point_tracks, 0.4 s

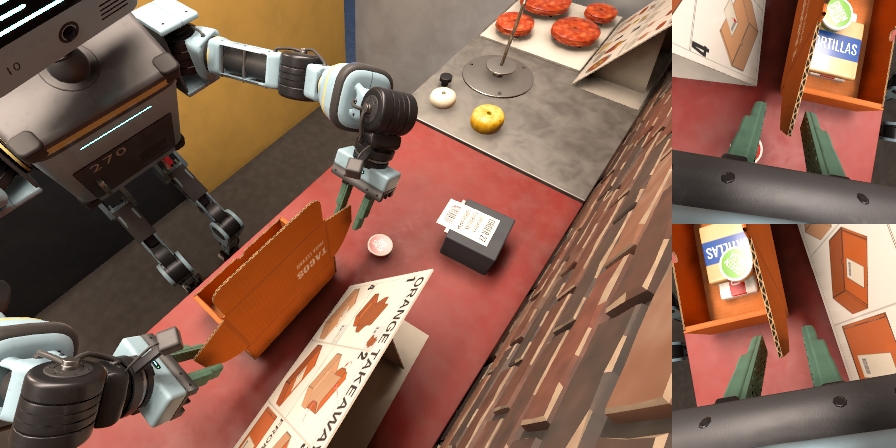R -204 214 557, 38 14 92, 75 53 -39, 35. L 25 -14 685, -28 79 54, -75 -53 39, 35. Base. Camera 1543, -5 -54 -84
0: (135.5, 380.6, 0.447)
1: (193.2, 348.5, 0.567)
2: (214.9, 372.8, 0.546)
10: (368.8, 160.1, 0.620)
11: (337.0, 208.4, 0.695)
12: (359.1, 223.4, 0.674)
base: (0.000, 0.000, 0.000)

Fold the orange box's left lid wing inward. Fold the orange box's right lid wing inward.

0: (135.6, 380.6, 0.447)
1: (200.0, 356.0, 0.561)
2: (207.9, 365.0, 0.553)
10: (369.3, 160.0, 0.621)
11: (343.9, 213.0, 0.688)
12: (351.9, 218.5, 0.681)
